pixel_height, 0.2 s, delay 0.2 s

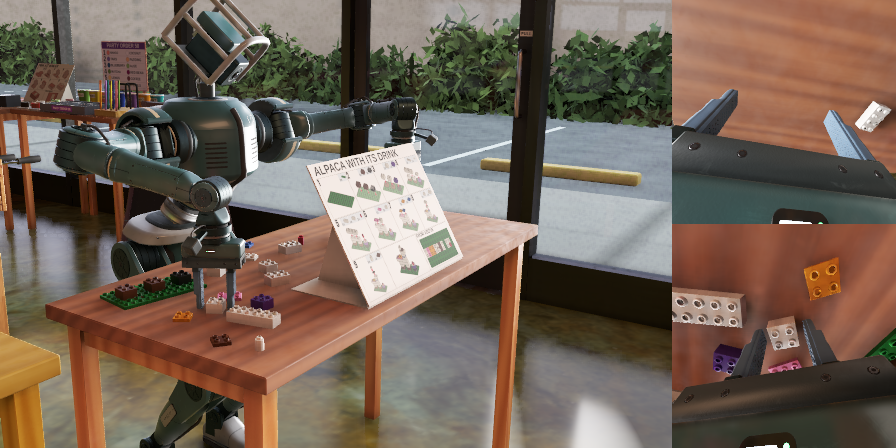R -226 485 1322, 1 100 -1, -100 1 7, 47. L 183 387 1993, 0 100 0, -64 0 -77, 110. Base. Camera 503, 0 24 97, 100 -1 0

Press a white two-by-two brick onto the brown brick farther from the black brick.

R215301018500500500462 B500500500
